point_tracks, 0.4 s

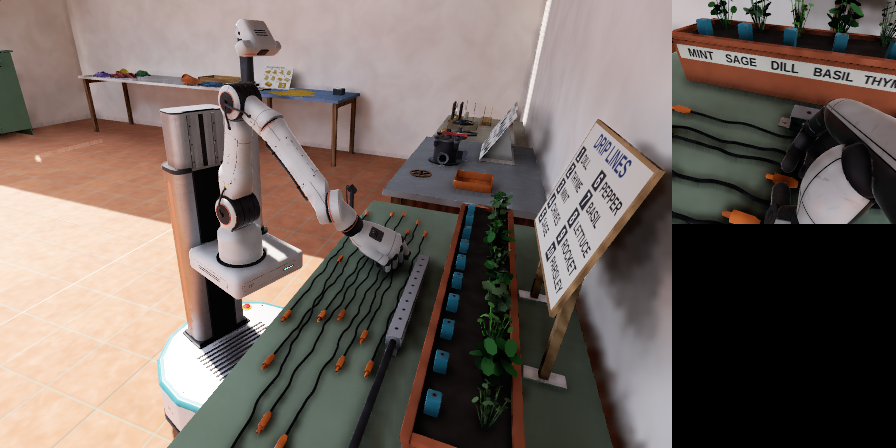R 158 111 1229, 16 57 80, 92 20 -33, 4, tips 25 48 155, 26 85 156, 9 62 105, -14 57 94, -30 56 84. Base. Camera 1420, 3 -90 -43
0: (383.4, 237.7, 1.133)
1: (382.2, 257.8, 1.233)
2: (389.8, 259.6, 1.225)
3: (0.025, 0.048, 0.155)
4: (0.026, 0.085, 0.156)
5: (0.009, 0.062, 0.105)
6: (-0.014, 0.057, 0.094)
7: (-0.030, 0.056, 0.084)
base: (0.000, 0.000, 0.000)

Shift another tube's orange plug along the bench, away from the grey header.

0: (382.9, 238.7, 1.134)
1: (382.4, 258.9, 1.234)
2: (388.7, 260.3, 1.227)
3: (0.025, 0.055, 0.155)
4: (0.026, 0.086, 0.157)
5: (0.009, 0.061, 0.105)
